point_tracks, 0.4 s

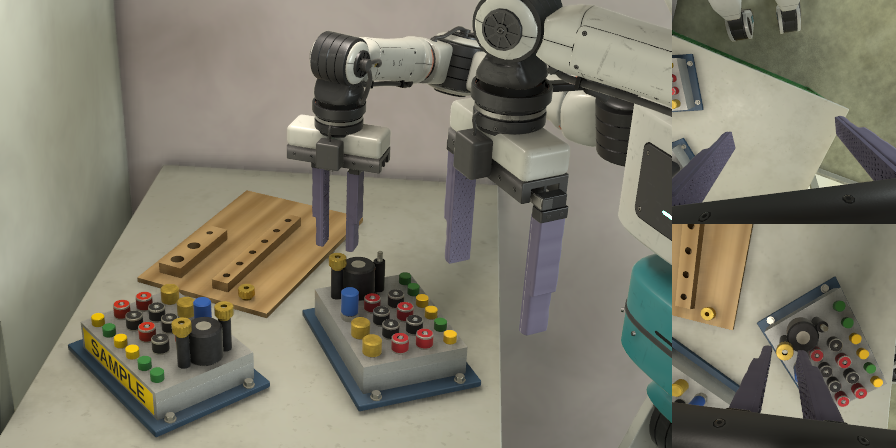R 2 19 1536, -1 88 47, 94 17 -29, 31. L 150 56 1062, -1 88 47, 40 44 -80, 128. Base. Camera 894, 1 -88 -47
0: (337.4, 157.2, 1.479)
1: (318.7, 233.5, 1.544)
2: (353.9, 240.0, 1.529)
10: (503.5, 167.1, 1.005)
11: (535.8, 321.2, 1.003)
12: (454.7, 246.2, 1.122)
base: (0.000, 0.000, 0.000)

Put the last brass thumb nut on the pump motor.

0: (312.5, 149.1, 1.492)
1: (293.4, 225.9, 1.554)
2: (331.3, 230.7, 1.543)
10: (503.4, 167.1, 1.005)
11: (535.6, 321.1, 1.003)
12: (454.7, 246.2, 1.122)
